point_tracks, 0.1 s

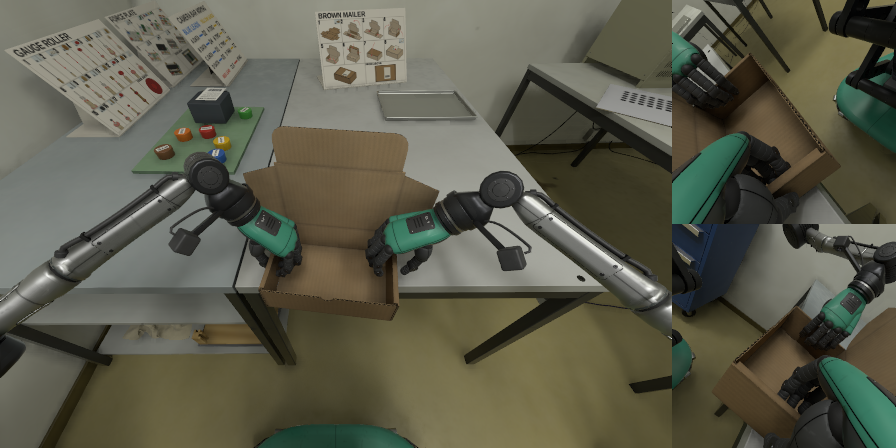R 108 86 474, -11 66 74, -99 -5 -10, 34, tips 15 22 124, 21 71 125, 4 72 125, -13 72 122, -27 74 109. L -122 85 492, -19 62 76, -97 -25 -4, 4, tips 18 -39 122, 23 -58 124, 4 -58 122, -12 -57 119, -28 -61 109. Base. Head 0 34. Camera 1187, 0 -66 -75
0: (412.8, 227.1, 0.385)
1: (405.3, 268.5, 0.476)
2: (377.7, 267.6, 0.471)
3: (0.015, 0.022, 0.124)
4: (0.021, 0.071, 0.125)
5: (0.004, 0.072, 0.125)
6: (-0.013, 0.072, 0.122)
7: (-0.027, 0.074, 0.109)
10: (273.6, 229.7, 0.401)
11: (267.5, 264.6, 0.492)
12: (279.3, 267.5, 0.493)
13: (0.018, -0.039, 0.122)
14: (0.023, -0.058, 0.124)
15: (0.004, -0.058, 0.122)
16: (-0.012, -0.057, 0.119)
17: (-0.028, -0.061, 0.109)
base: (0.000, 0.000, 0.000)
head: (-0.002, 0.601)

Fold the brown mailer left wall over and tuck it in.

0: (412.3, 229.0, 0.387)
1: (405.2, 269.7, 0.479)
2: (377.4, 268.8, 0.473)
7: (-0.027, 0.073, 0.109)
10: (273.8, 230.0, 0.402)
11: (268.4, 264.9, 0.492)
12: (278.3, 267.4, 0.493)
13: (0.020, -0.072, 0.104)
14: (0.019, -0.040, 0.116)
15: (0.004, -0.053, 0.120)
